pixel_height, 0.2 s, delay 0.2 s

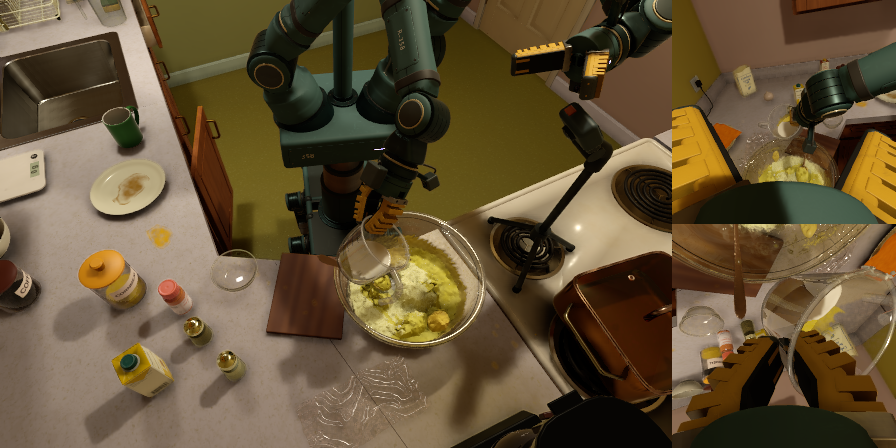R 54 566 389, -40 77 -49, 53 -24 -81, 3. L 300 348 493, -88 12 -47, -41 30 86, 87. Camera 836, -1 83 56, 100 1 0

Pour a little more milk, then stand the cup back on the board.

R332238263503499467497 L544076488500500500501
